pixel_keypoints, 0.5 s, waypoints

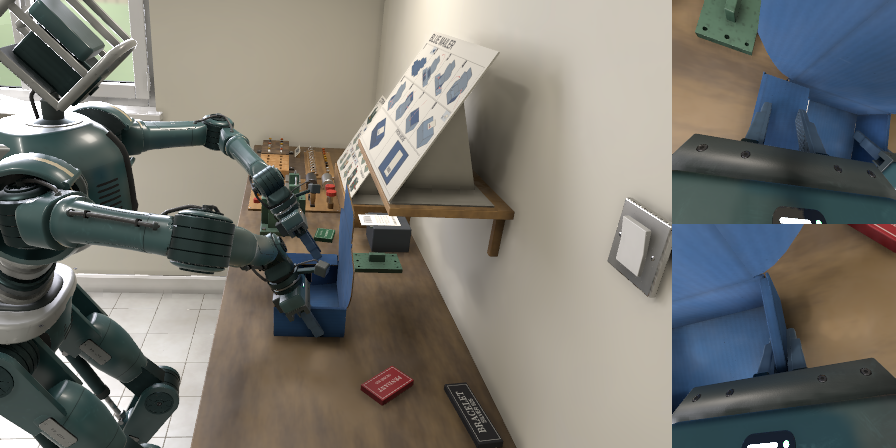R -40 222 1157, 46 80 39, 5 41 -91, 9. L -50 69 1337, 53 81 24, 9 23 -97, 35. Base. Camera 1487, 7 -91 -40

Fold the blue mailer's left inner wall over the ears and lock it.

R452598503479656501479666506 L453487490480552506478533507 B500500500
